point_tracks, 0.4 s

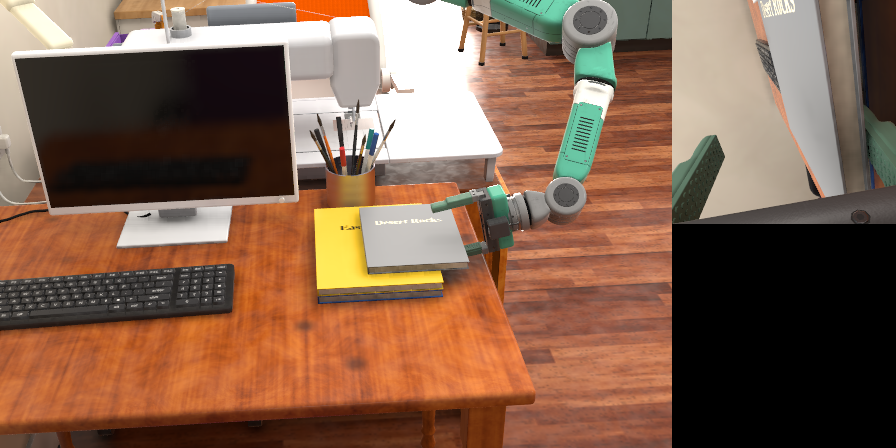R 195 13 1469, -97 24 6, 24 84 49, 93. Base. Camera 1582, -4 -87 -50
0: (506.4, 214.3, 1.462)
1: (436.5, 204.0, 1.442)
2: (447.3, 255.4, 1.497)
base: (0.000, 0.000, 0.000)

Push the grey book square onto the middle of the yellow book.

0: (510.0, 213.1, 1.461)
1: (439.3, 201.0, 1.439)
2: (451.5, 256.9, 1.498)
